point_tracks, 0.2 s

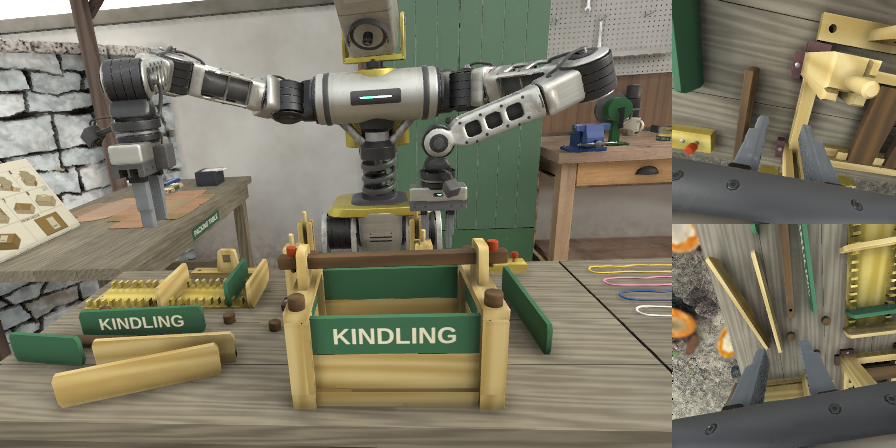R -293 -13 700, 7 95 30, 0 -30 95, 35. L 212 37 906, 7 95 30, -99 2 15, 35. Base. Camera 433, -7 -95 -30
0: (138.7, 140.3, 0.664)
1: (146.9, 220.1, 0.674)
2: (160.6, 210.6, 0.726)
10: (436.3, 184.4, 0.870)
11: (422.8, 240.7, 0.910)
12: (449.4, 240.3, 0.901)
base: (0.000, 0.000, 0.000)

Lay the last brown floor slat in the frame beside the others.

0: (138.8, 140.1, 0.664)
1: (146.9, 219.8, 0.674)
2: (160.7, 210.4, 0.726)
10: (458.5, 189.0, 0.865)
11: (444.0, 245.4, 0.905)
12: (471.0, 245.2, 0.896)
